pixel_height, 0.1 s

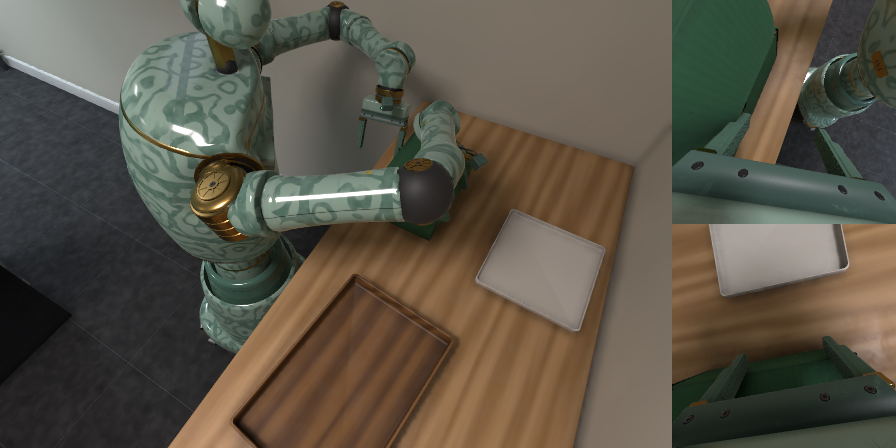R 251 716 588, 32 93 -20, -53 0 -85, 103. L 83 700 754, -17 91 -38, -92 -1 39, 89. Base. Camera 794, -3 81 59, 100 4 0

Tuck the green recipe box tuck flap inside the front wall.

R452199077500499500500 L385147102500501499501 B500500500
